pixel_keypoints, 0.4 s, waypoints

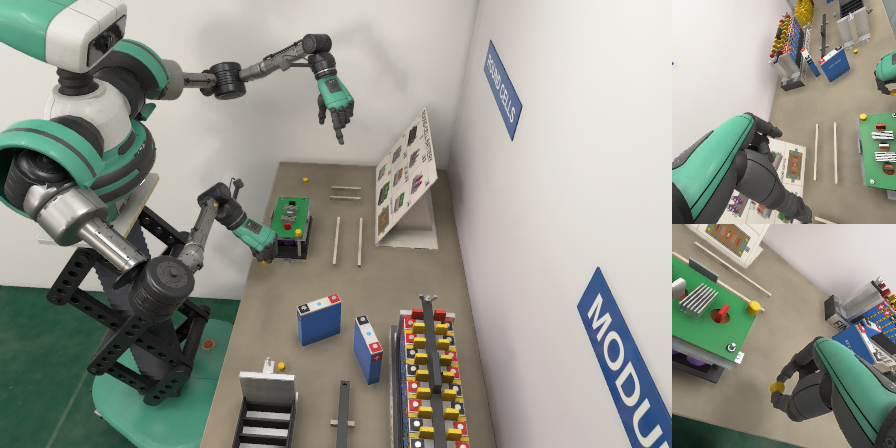R -188 91 1295, -1 76 65, 98 15 -16, 4, tips 15 33 124, 17 59 126, 6 45 64, -10 41 57, -22 41 51. L -11 -251 1311, 0 74 67, -48 -59 65, 69, tips 15 12 123, 16 -101 125, 7 -43 74, -10 -40 66, -21 -39 59. Base. Camera 1785, 1 -76 -65

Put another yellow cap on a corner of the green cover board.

R432451523433504520439505523t501513496i501487496m500501499r499501499l500501499 L494297500486347502504372498t500500500i500496498m500499500r500500500l500500500 B500500500
